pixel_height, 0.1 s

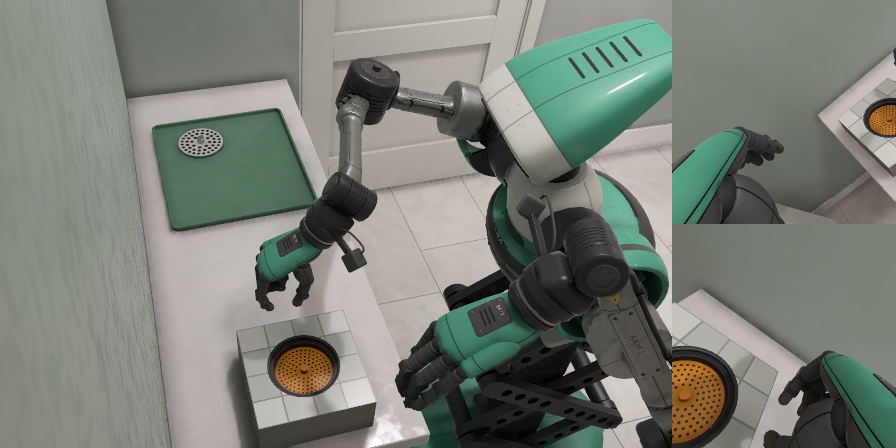R -49 895 709, 1 100 -2, -97 0 -24, 17, tips 15 25 124, 15 69 125, 6 44 71, -10 40 65, -22 40 59. L 163 689 450, 0 100 0, 98 0 19, 96, tips 15 12 123, 21 -106 124, 4 -106 125, -13 -107 122, -28 -104 102. Base. Camera 1014, 3 71 70, 100 -4 0

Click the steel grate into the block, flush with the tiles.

R271275118501506499501t500500500i500500500m500500502r500500501l500500500 L454372325 B500500500
